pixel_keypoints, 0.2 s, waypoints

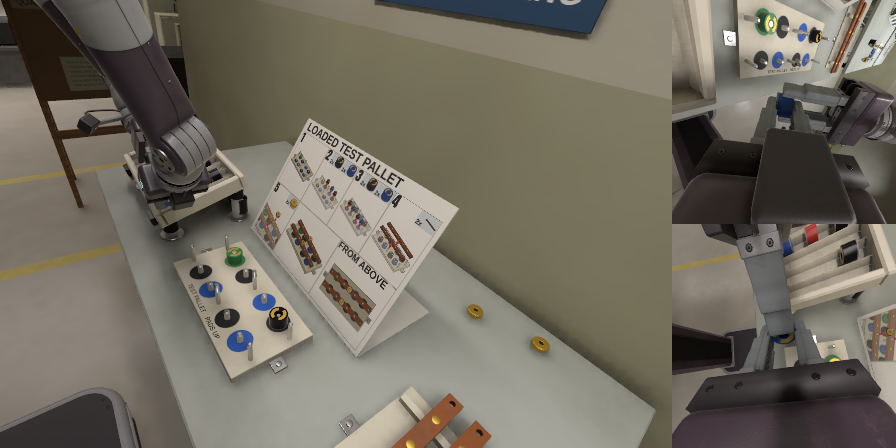R -306 -48 622, -49 24 84, 80 -27 54, 32. L -318 -68 628, 35 93 -5, 49 -23 -84, 23. Base. Camera 514, 11 -81 -57

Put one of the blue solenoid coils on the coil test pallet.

R341424501323464505346456496 L310357500331437488330452511 B500500500
